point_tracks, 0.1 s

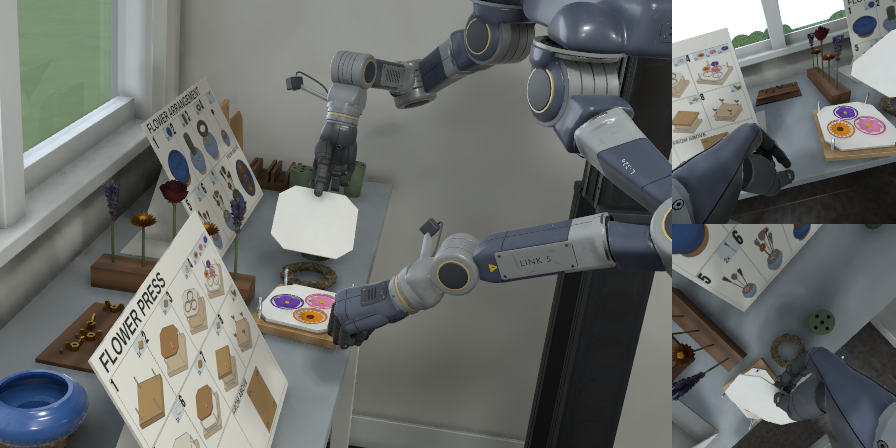R -32 -56 1621, -16 80 -58, -15 56 82, 0, tips 15 39 124, 23 52 126, 6 52 125, -10 43 56, -22 41 51. L 23 171 1362, -15 69 70, 99 14 7, 0, tips 14 -38 125, 16 -55 126, 6 -43 74, -10 -40 66, -22 -39 60. Base. Camera 730, 9 -93 -37
0: (328.0, 141.8, 1.690)
1: (318.0, 188.7, 1.612)
2: (316.6, 195.2, 1.629)
3: (0.015, 0.039, 0.124)
4: (0.023, 0.052, 0.126)
5: (0.006, 0.052, 0.125)
6: (-0.010, 0.043, 0.056)
7: (-0.022, 0.041, 0.051)
10: (364.0, 284.8, 1.277)
11: (356.8, 337.0, 1.362)
12: (343.8, 335.2, 1.361)
13: (0.014, -0.038, 0.125)
14: (0.016, -0.055, 0.126)
15: (0.006, -0.043, 0.074)
16: (-0.010, -0.040, 0.066)
17: (-0.022, -0.039, 0.060)
base: (0.000, 0.000, 0.000)

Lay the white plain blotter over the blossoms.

0: (336.5, 166.5, 1.663)
1: (321.4, 211.2, 1.581)
2: (321.0, 218.5, 1.597)
3: (0.016, 0.050, 0.120)
4: (0.022, 0.047, 0.124)
5: (0.006, 0.048, 0.123)
6: (-0.011, 0.043, 0.055)
7: (-0.021, 0.040, 0.052)
10: (364.1, 284.6, 1.277)
11: (356.8, 336.8, 1.362)
12: (343.8, 335.0, 1.361)
13: (0.015, -0.038, 0.125)
14: (0.015, -0.055, 0.126)
17: (-0.021, -0.039, 0.060)
